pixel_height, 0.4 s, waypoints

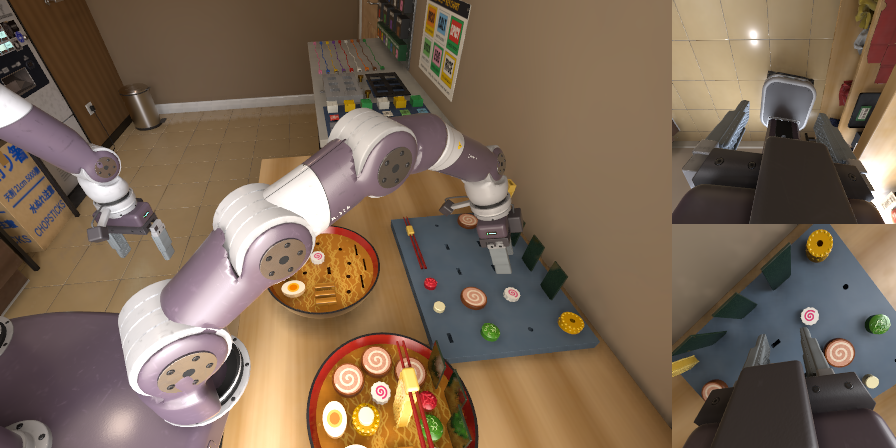R 331 518 459, 39 90 -18, -41 0 -91, 45. L -439 518 504, 0 100 -1, 100 0 -10, 94. Base. Camera 594, -2 67 75, 100 3 0

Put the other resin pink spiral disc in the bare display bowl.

R506260078501500500500 L143252080501500500500 B441486496
